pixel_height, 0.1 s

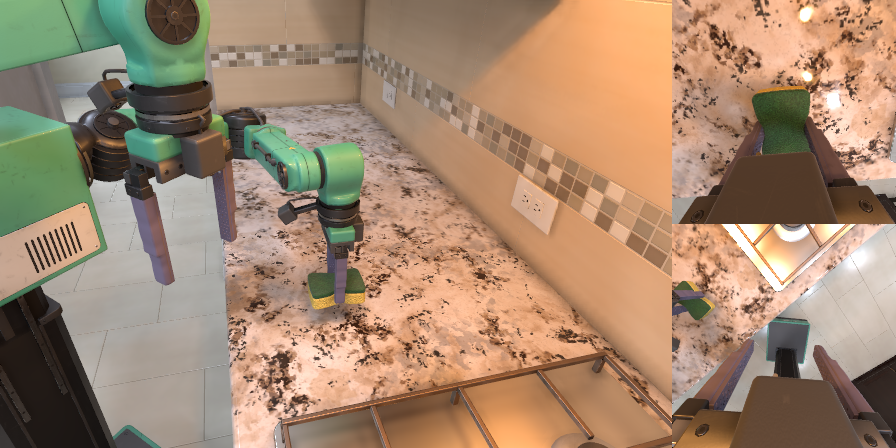R -141 266 376, 0 100 0, -51 0 -86, 80. L 10 494 595, 0 100 0, 21 0 -98, 50. Camera 562, 1 52 85, 100 -2 0

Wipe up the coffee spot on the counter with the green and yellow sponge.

R197248296500500500500 L336266068500499500498
